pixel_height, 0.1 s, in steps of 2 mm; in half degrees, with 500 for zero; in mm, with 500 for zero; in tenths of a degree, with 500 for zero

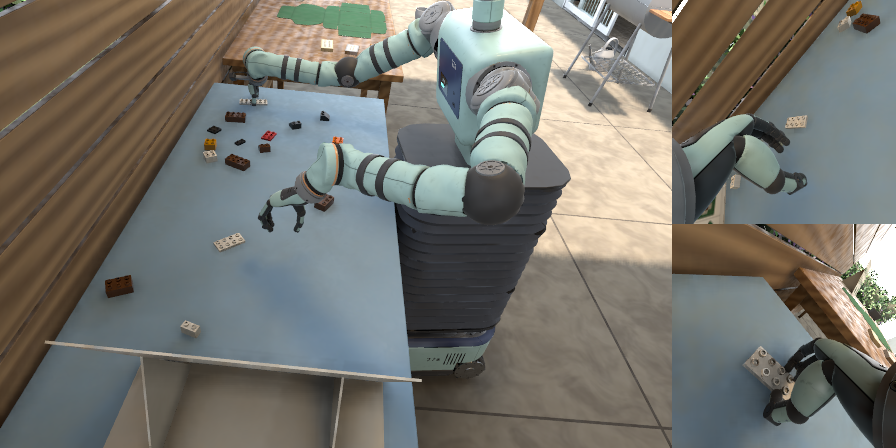R -228 710 1459, -3 100 -6, -11 6 99, 16, tips 13 18 91, 14 58 91, 5 37 56. L -57 617 710, 0 100 0, 100 0 -9, 41, tips 12 -12 104, 18 -66 105, 3 -66 106. Base. Camera 1448, 6 65 76, 100 -9 0

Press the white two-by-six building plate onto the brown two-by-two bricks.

R253100373500500500485t501505498i500493498m501500499 L283225416500500500499t500500500i499500500m500500500 B500500500
